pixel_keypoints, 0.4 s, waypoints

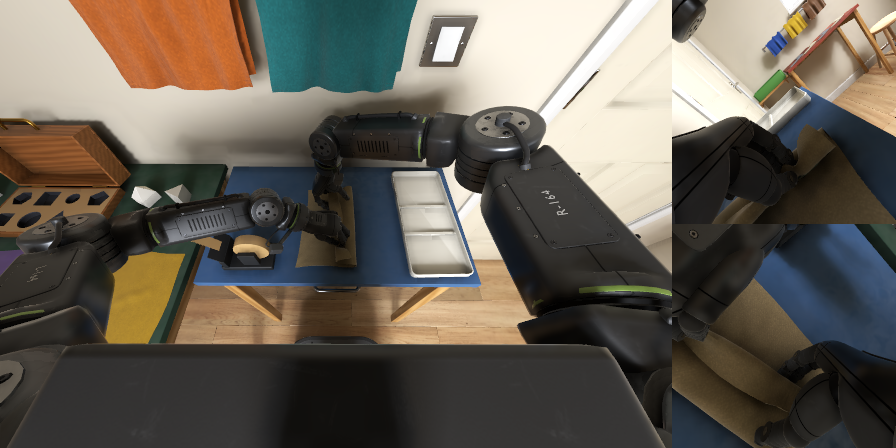R 1 -65 635, 55 44 71, -84 28 47, 51, tips 13 7 105, 21 71 106, 5 71 106, -8 34 54, -18 33 47. L 5 46 570, 33 50 80, -94 17 28, 0, tips 14 -37 102, 20 -47 105, 5 -46 104, -8 -36 47, -18 -35 43. Base. Head 0 58. Camera 1337, 0 -53 -85

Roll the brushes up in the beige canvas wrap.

R477419471511455490484466484t500495499i499506499m500506499r500500501l501499504 L483489499t501485493i498509496m500507497r500500500l500500500 B500500500
